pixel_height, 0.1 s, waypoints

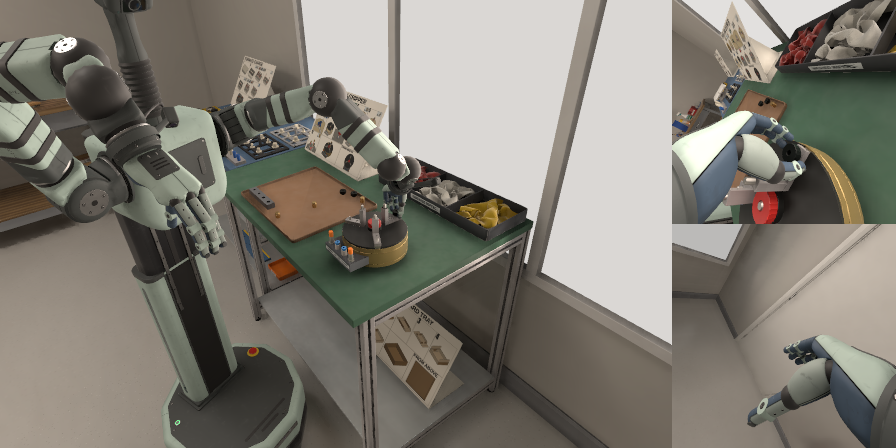R -214 304 474, 0 100 0, 81 0 -59, 81, tips 13 -10 103, 18 89 104, 3 89 105, -11 90 102. L 131 653 1063, 1 100 0, 27 -1 -96, 29, tips 12 -18 105, 20 -60 106, 5 -60 105, -9 -34 55. Base. Camera 762, -4 54 84, 100 7 0

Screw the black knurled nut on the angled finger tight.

R193230458500500500500 L396210108500495500499t500499499i500500499m500500500r500500500 B500500500
